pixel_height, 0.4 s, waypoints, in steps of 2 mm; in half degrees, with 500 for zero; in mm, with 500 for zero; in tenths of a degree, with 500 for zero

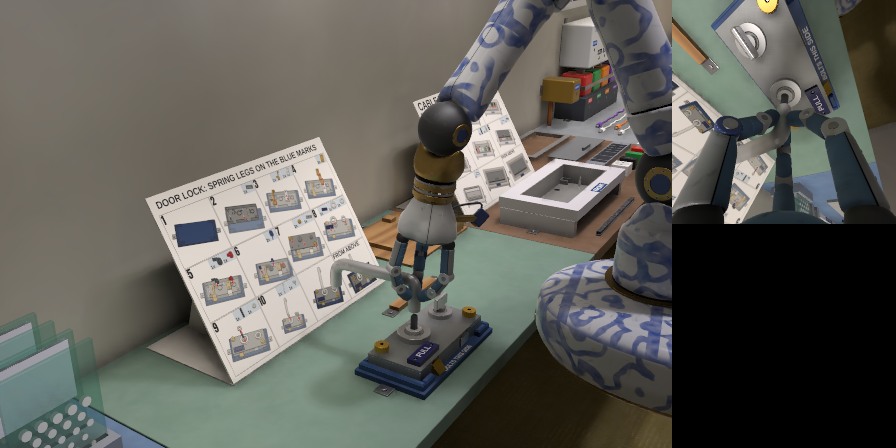R 111 490 983, -14 99 1, -12 -1 -99, 11, tips 0 -14 146, 10 6 145, -13 7 147. Base. Camera 1426, -1 36 93, 100 2 0

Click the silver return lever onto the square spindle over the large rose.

R415294463500500500510t499526483i474483479m533481472 B500500500
